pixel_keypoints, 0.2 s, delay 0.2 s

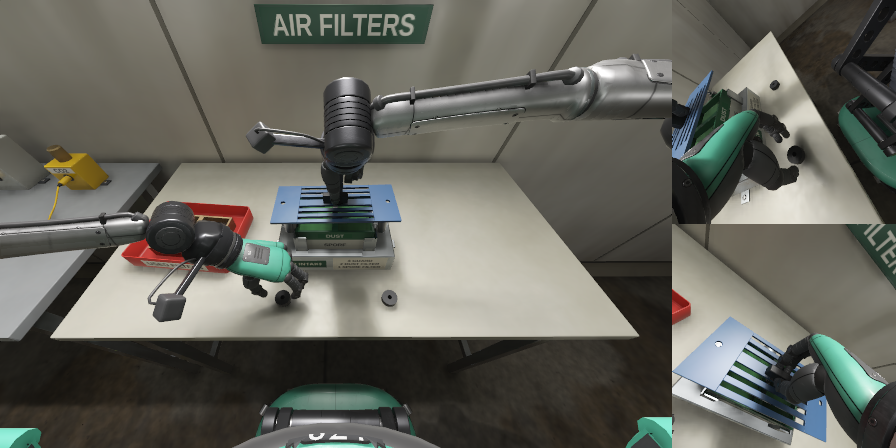R -2 -57 448, 0 65 76, 1 -76 65, 8, tips 15 36 124, 24 58 125, 6 59 125, -10 43 56, -22 42 51. L -113 134 444, -1 65 76, -100 6 -6, 46, tips 15 -16 124, 24 -77 125, 7 -77 125, -10 -40 66, -21 -39 59. Base. Head 0 41. Camera 1274, 0 -65 -76

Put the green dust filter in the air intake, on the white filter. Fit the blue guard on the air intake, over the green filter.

R498392551498473547498463535t501512496i499494498m500494498r500500500l501499501 L428552500t500500500i500500500m500500500r500500500l500500500 B500500500
